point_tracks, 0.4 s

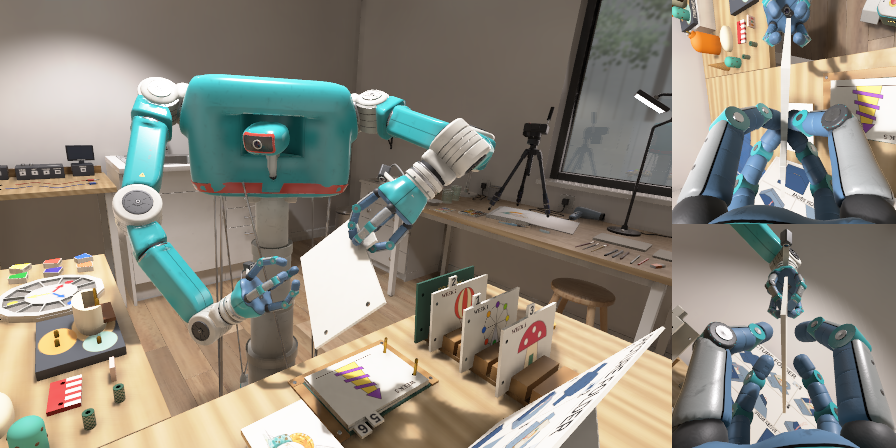R -90 93 684, 78 -52 -35, -34 11 -93, 30, tips 0 -22 123, 21 0 123, 0 21 123, -22 0 123. L 37 26 604, -72 67 16, 20 -1 98, 6, tips 0 10 119, 9 0 119, 0 -9 119, -10 0 119. Base. Camera 477, 5 -96 -29
0: (241.8, 302.2, 0.725)
1: (292.4, 270.2, 0.707)
2: (279.9, 276.6, 0.660)
3: (0.000, -0.022, 0.123)
4: (0.021, 0.000, 0.123)
5: (0.000, 0.021, 0.123)
6: (-0.022, 0.000, 0.123)
10: (412.7, 188.9, 0.585)
11: (358.4, 238.7, 0.617)
12: (356.1, 239.5, 0.592)
13: (0.000, 0.010, 0.119)
14: (0.009, 0.000, 0.119)
15: (0.000, -0.009, 0.119)
16: (-0.010, 0.000, 0.119)
base: (0.000, 0.000, 0.000)

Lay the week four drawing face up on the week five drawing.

0: (241.8, 302.1, 0.726)
1: (292.4, 270.0, 0.707)
2: (280.0, 276.5, 0.661)
3: (0.000, -0.021, 0.123)
4: (0.021, 0.000, 0.122)
5: (0.000, 0.021, 0.124)
10: (413.5, 188.8, 0.586)
11: (359.0, 238.7, 0.615)
12: (357.2, 239.3, 0.595)
13: (0.000, -0.001, 0.113)
14: (-0.011, -0.002, 0.104)
15: (-0.001, 0.011, 0.104)
16: (0.011, -0.002, 0.104)
